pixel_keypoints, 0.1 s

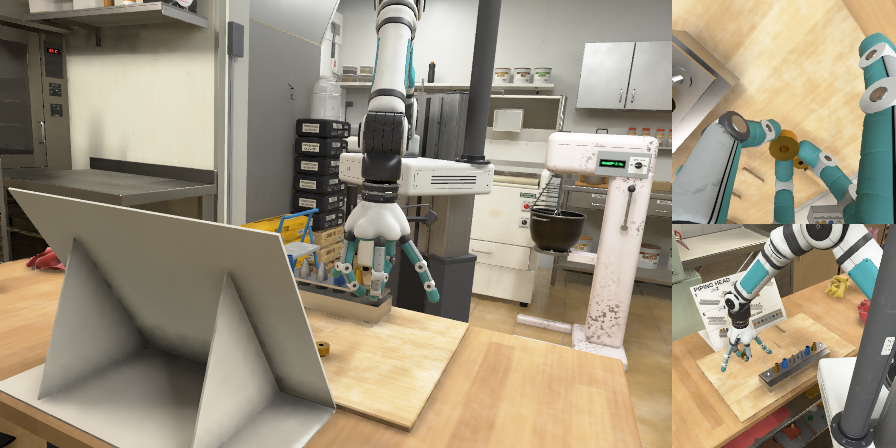R 62 108 789, -6 98 19, -57 12 -81, 23, tips 0 -18 146, 96 -31 142, 12 16 146, -11 16 146, -95 -31 143. Base. Camera 361, 6 -98 -19

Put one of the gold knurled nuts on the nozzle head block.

R543471553541568545535574560t500510495i496501502m495491495r504494497l495499496 B500500500
